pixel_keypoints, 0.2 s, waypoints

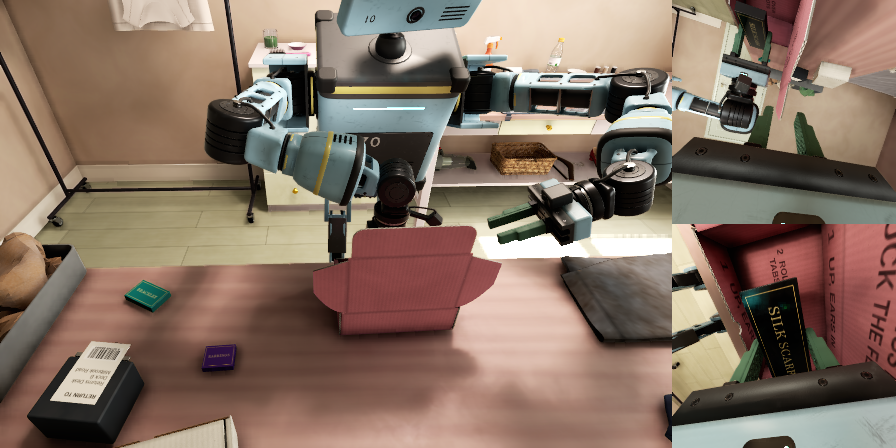R 106 90 827, -2 80 60, 9 60 -79, 57. L 282 9 658, -93 33 16, 9 64 -77, 31. Base. Camera 687, 1 -79 -61

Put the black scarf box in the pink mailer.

R561513520551560514558594522 L733472500 B500500500
